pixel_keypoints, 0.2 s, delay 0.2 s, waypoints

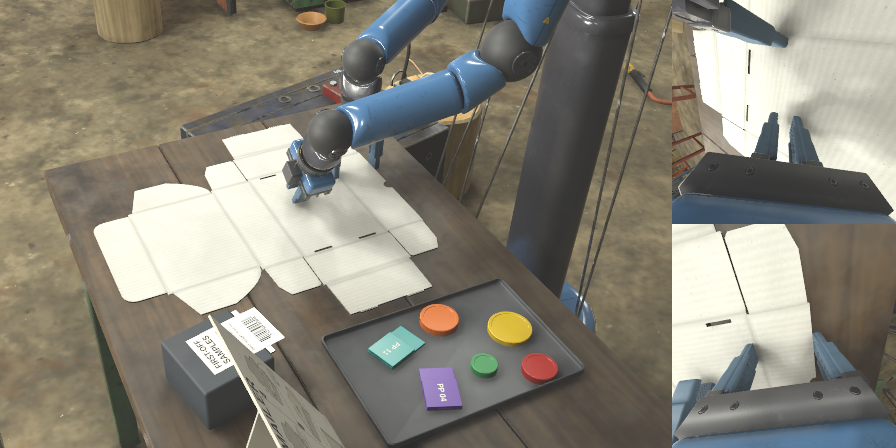R 35 -114 1593, -6 79 60, 89 -23 39, 77. L -70 -62 1508, -28 37 89, 36 90 -26, 19. Base. Camera 904, 3 -79 -62

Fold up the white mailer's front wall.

R518322492491410492533398491 L477413504467470504459439505 B500500500
